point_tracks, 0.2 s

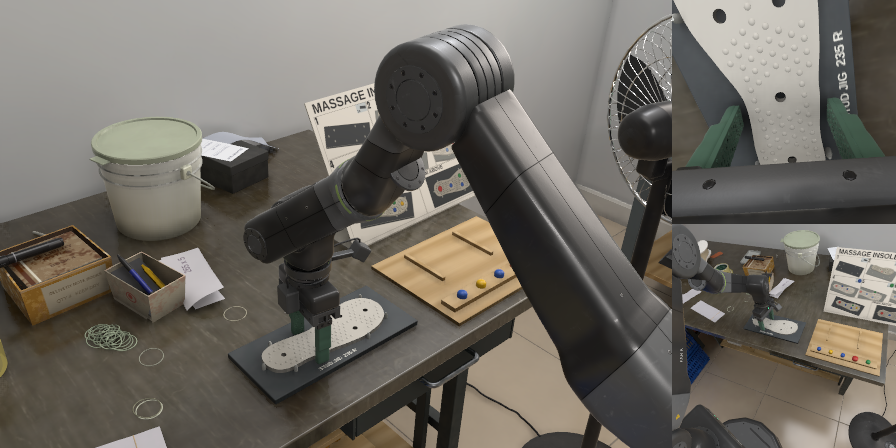R -41 183 1070, 0 86 51, 51 44 -74, 70. Base. Camera 1473, 0 -86 -51
0: (307.2, 276.3, 1.009)
1: (295.4, 323.5, 1.104)
2: (322.9, 355.8, 1.037)
base: (0.000, 0.000, 0.000)

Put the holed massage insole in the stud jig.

0: (307.0, 276.3, 1.009)
1: (294.8, 322.8, 1.105)
2: (323.4, 356.4, 1.035)
